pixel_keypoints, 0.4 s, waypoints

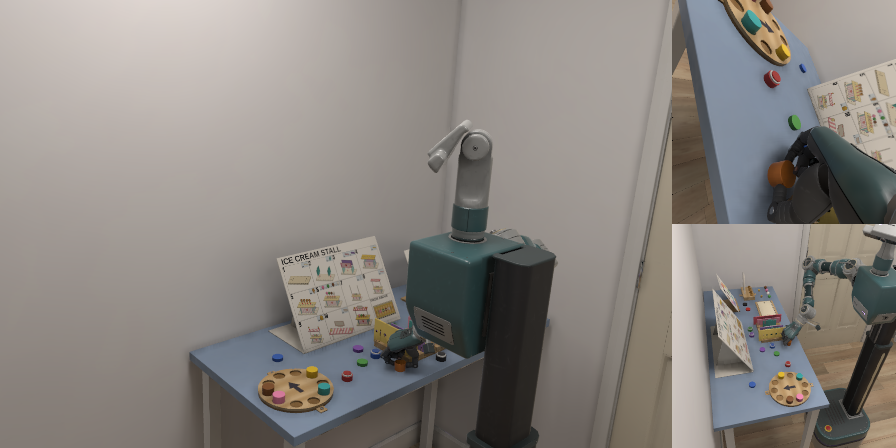R 188 416 1812, 3 84 54, -97 -10 22, 16, tips 17 24 108, 17 68 109, 6 44 74, -10 40 66, -21 39 59. Base. Camera 910, 4 -96 -28

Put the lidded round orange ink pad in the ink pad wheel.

R562660498564706499556704497t500504497i501492495m500500495r500500496l501501496 B500500500
